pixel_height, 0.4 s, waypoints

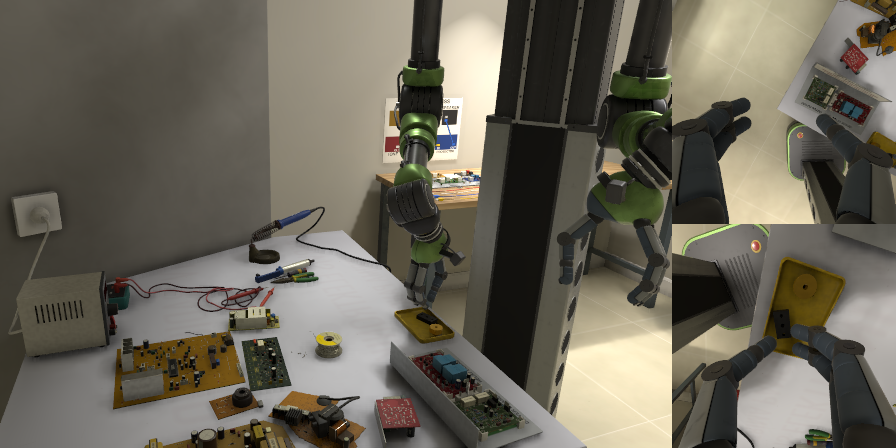R 202 486 983, 1 100 0, -74 0 -67, 16, tips 0 -17 145, 12 16 147, -12 16 147. L 364 286 632, -24 93 -28, -71 3 71, 73, tips 0 45 145, 12 -44 147, -12 -44 147. Base. Camera 543, 1 31 95, 100 -2 0

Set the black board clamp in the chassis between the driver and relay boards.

R424309026501497500501t500500500i500501500m500500500 L600282257500500500501t500500500i500499500m500500500 B500500500
